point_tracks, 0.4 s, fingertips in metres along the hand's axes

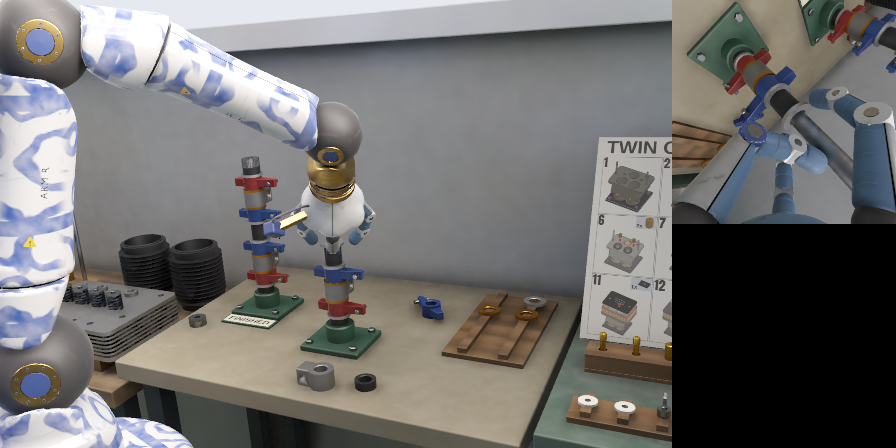R -4 35 1027, 0 56 83, 0 -83 56, 51, tips 0 29 102, 31 18 147, -31 18 147. Base. Camera 1268, -9 -96 -28
0: (331.5, 198.5, 0.928)
1: (332.2, 267.1, 1.007)
2: (332.2, 226.8, 1.047)
3 thumb: (0.000, 0.029, 0.102)
4 index: (0.031, 0.018, 0.147)
5 middle: (-0.031, 0.018, 0.147)
base: (0.000, 0.000, 0.000)

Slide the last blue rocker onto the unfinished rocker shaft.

0: (354.4, 198.8, 0.894)
1: (350.9, 267.0, 0.977)
2: (346.8, 224.2, 1.014)
